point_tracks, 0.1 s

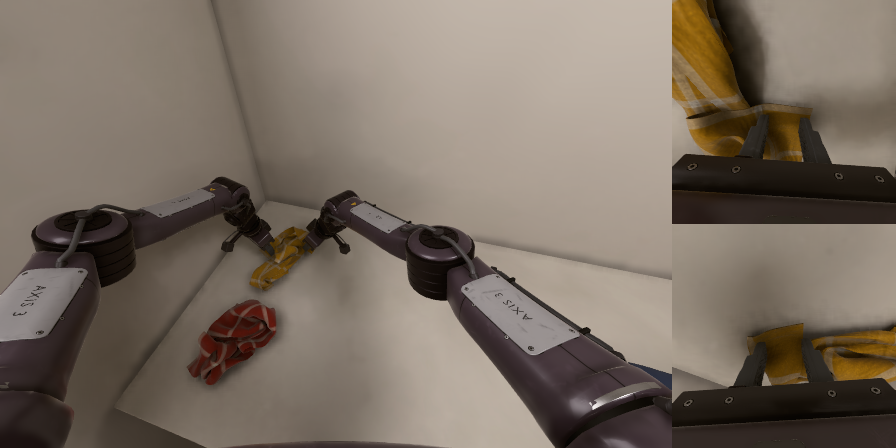R -88 66 838, -41 39 82, -58 59 -57, 40. L -235 84 823, 14 57 81, -76 -47 45, 35. Base. Head 0 46. Camera 1472, 0 -69 -72
0: (322.4, 229.1, 0.740)
1: (315.2, 236.6, 0.856)
2: (304.1, 247.5, 0.821)
10: (251.7, 228.2, 0.726)
11: (261.4, 243.5, 0.836)
12: (271.5, 251.7, 0.811)
base: (0.000, 0.000, 0.000)
head: (0.001, 0.799)

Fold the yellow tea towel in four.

0: (322.4, 229.9, 0.744)
1: (315.2, 237.3, 0.860)
2: (304.3, 248.2, 0.826)
10: (252.1, 229.2, 0.729)
11: (261.7, 244.3, 0.839)
12: (271.8, 252.5, 0.814)
head: (0.001, 0.800)
